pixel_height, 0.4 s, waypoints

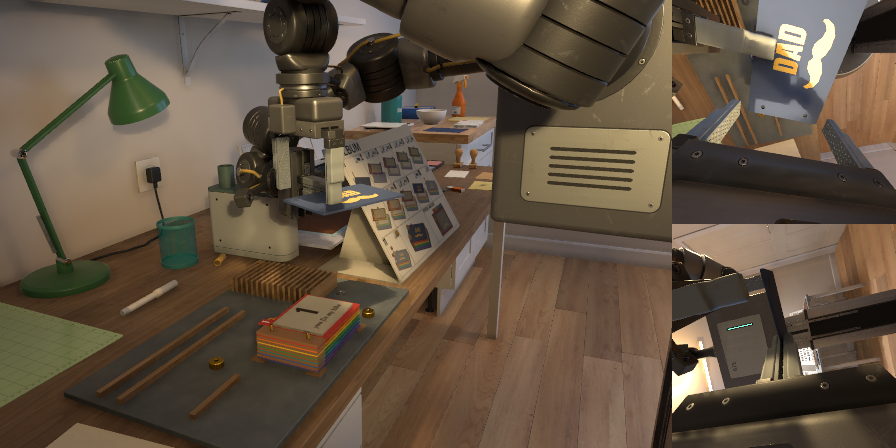R -11 188 789, 62 0 -78, 0 100 0, 2. L -43 162 714, 0 100 0, 62 0 -79, 110. Base. Camera 422, -1 29 96, 100 2 0

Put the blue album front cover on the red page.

R331191234500500500498 L307200241 B500500500
